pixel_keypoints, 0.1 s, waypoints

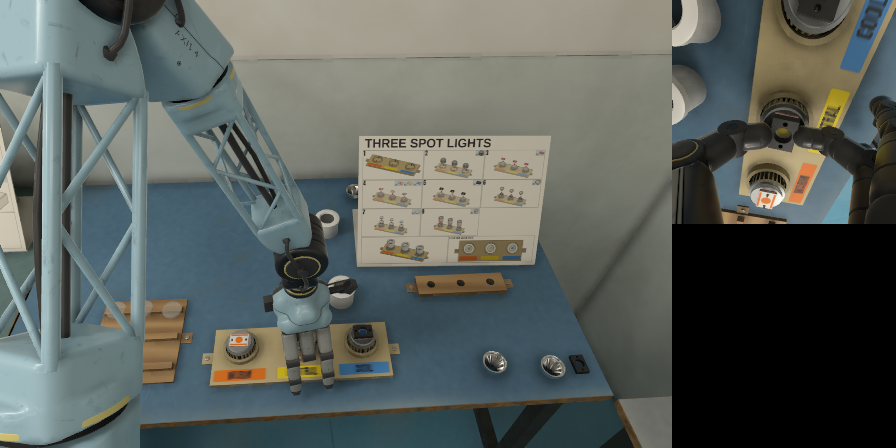R -66 220 932, -4 67 74, 24 73 -64, 19, tips 0 -23 156, 30 98 175, 0 19 157, -30 97 175. Base. Camera 873, 2 -69 -72

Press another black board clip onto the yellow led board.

R464622511464662505466679515t500514493i500497501m500478490r500499501 B500500500
